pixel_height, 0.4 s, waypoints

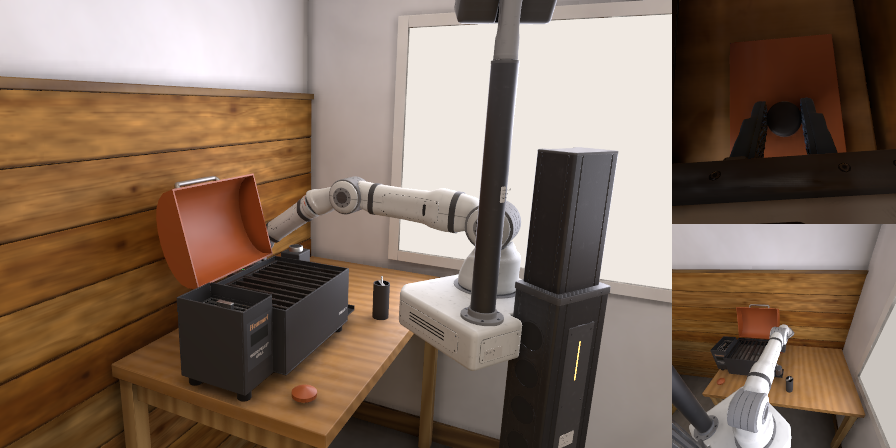R -297 601 1421, -28 76 -58, -90 0 43, 29. Base. Camera 631, 0 23 97, 100 -2 0

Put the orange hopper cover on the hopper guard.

R237299043500500500471
